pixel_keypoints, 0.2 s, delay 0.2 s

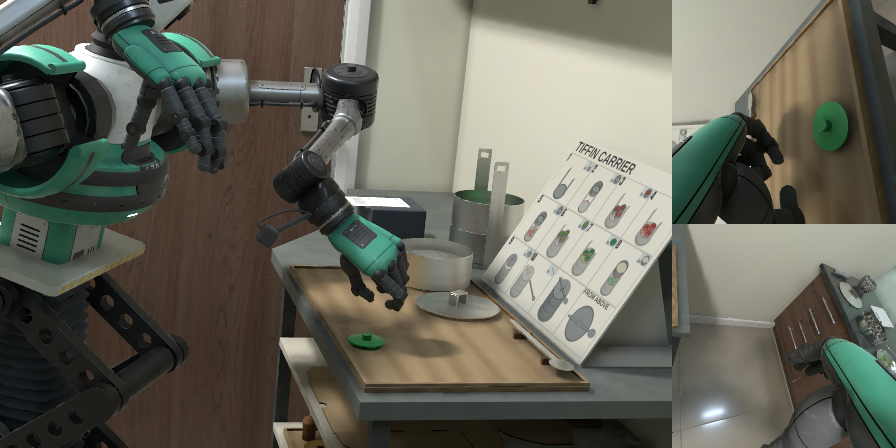R -180 -81 1239, -9 97 24, 88 19 -43, 96, tips 15 -12 123, 21 106 124, 4 106 125, -13 107 122, -28 104 102. L 68 118 1622, 28 78 56, -71 -23 67, 13, tips 18 -27 106, 18 -66 108, 7 -43 74, -10 -40 66, -21 -39 60. Base. Camera 535, 8 -97 -23

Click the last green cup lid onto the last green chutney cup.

R344227500295377500381402500i500500500r500500500 L511553467529640471545650470t500500500i500501500m500500500r500500500l500500500
